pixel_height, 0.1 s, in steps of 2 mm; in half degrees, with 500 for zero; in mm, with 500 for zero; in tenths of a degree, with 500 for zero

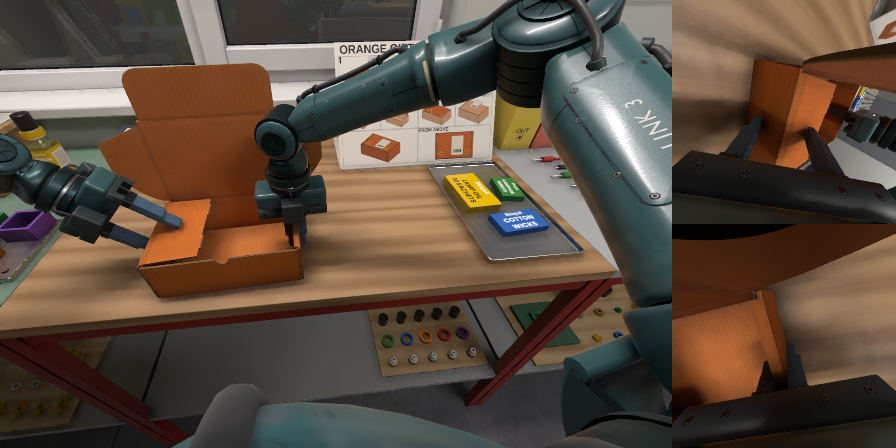R -73 383 380, 0 100 1, 99 -1 16, 9. L -292 339 344, 69 72 11, 71 -70 12, 61. Base. Camera 1209, 0 68 74, 100 0 0

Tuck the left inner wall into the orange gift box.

R297239410499500500499 L166237430497500518493 B500500500
